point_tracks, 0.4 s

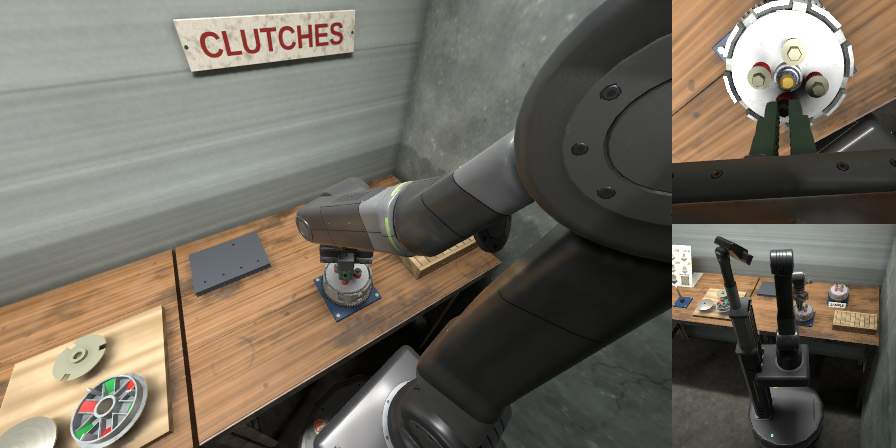R 22 121 603, 0 71 71, 100 2 -3, 9. Base. Head 50 45. Camera 1476, 0 -71 -71
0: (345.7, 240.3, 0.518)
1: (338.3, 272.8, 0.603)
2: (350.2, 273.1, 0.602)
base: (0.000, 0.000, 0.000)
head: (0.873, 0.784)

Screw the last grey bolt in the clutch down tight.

0: (345.4, 240.4, 0.518)
1: (341.7, 270.3, 0.608)
2: (346.5, 276.1, 0.597)
